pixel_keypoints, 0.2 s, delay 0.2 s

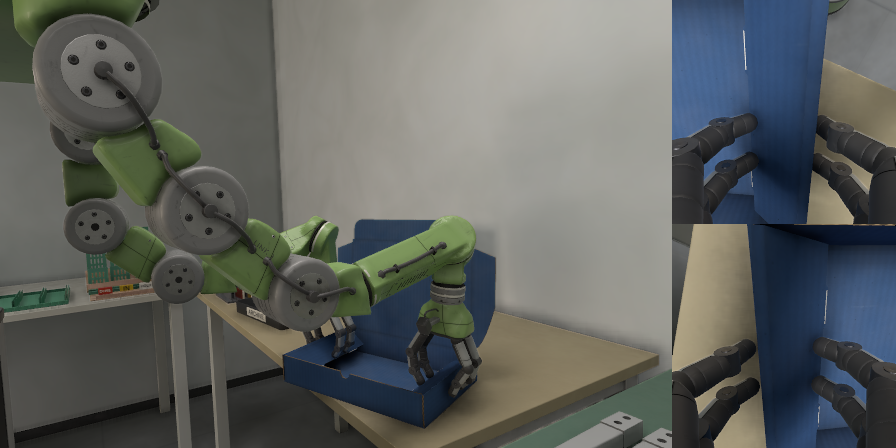R 190 281 803, -3 99 13, -78 -11 62, 46, tips 18 -30 146, 18 32 147, -18 32 147, -18 -30 146. L -14 279 1001, 9 100 3, -77 5 64, 43, tips 18 30 146, 18 -30 147, -18 -30 147, -18 30 147. Base. Camera 388, -4 -100 -7

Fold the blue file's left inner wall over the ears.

R607639504620742502589728498t500500500i500499500m500500500r500500500 L488605501483681499502685503t500499500i500502500m500502499r500501500
